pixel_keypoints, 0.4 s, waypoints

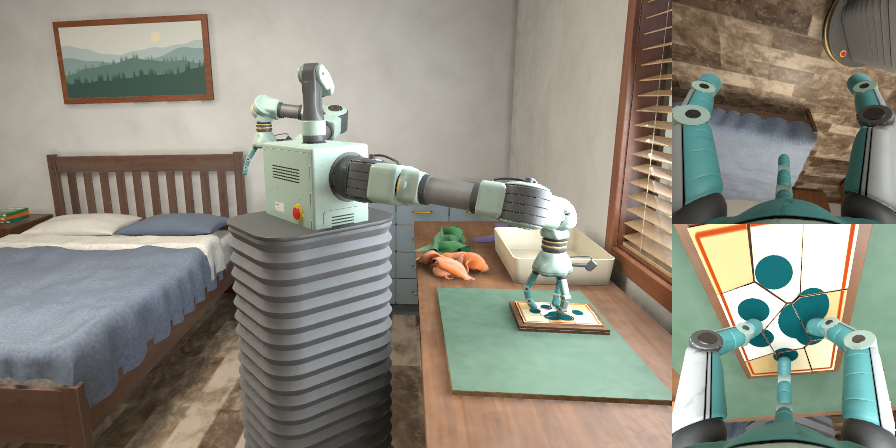R 552 211 1340, 2 97 23, -73 18 -67, 57, tips 0 -36 147, 32 19 147, -31 19 147. L -266 -203 1983, 3 97 23, 56 18 -81, 142, tips 0 82 147, 71 -41 147, -71 -41 147. Base. Camera 584, -3 -97 -23

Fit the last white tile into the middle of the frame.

R715524490724581508699603472t500462499i534520499m466519499 L428373500440423500421417500 B500500500
